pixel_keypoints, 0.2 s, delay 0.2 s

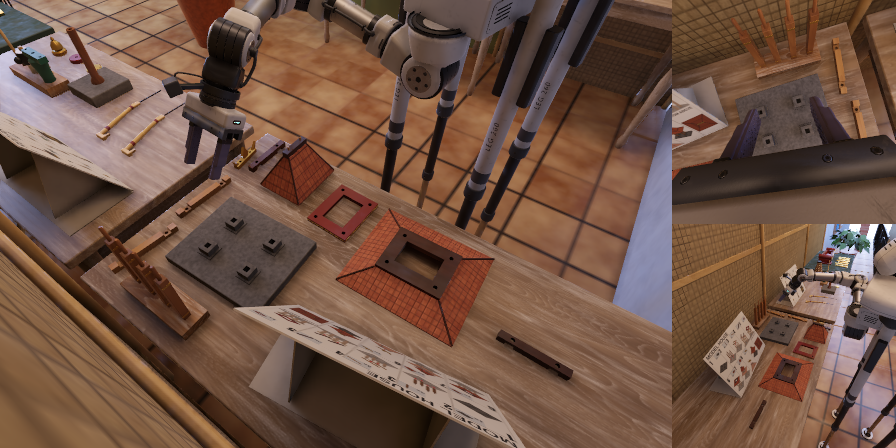R -254 -112 724, -34 86 37, -79 -48 38, 61. Base. Camera 776, 0 -62 -78

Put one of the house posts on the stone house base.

R364396467360499471339477459 B500500500
